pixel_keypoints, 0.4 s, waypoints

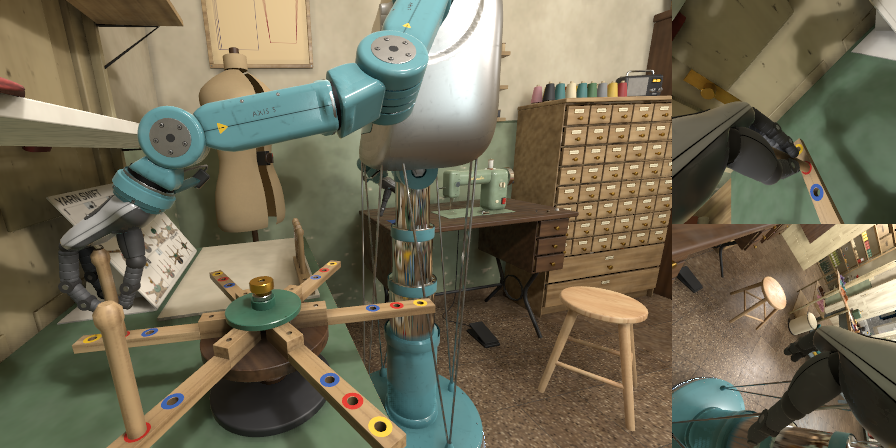R 227 -41 1176, 2 100 -5, 100 -2 2, 96, tips 15 -12 123, 21 106 124, 4 106 125. L -282 96 400, 4 98 20, 98 -7 18, 4, tips 15 -36 124, 23 -51 125, 7 -59 125. Base. Camera 329, -5 -97 -24

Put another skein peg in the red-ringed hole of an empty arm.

Rt500500500 L262472500293609501266614498t500503500i500497500m500496500
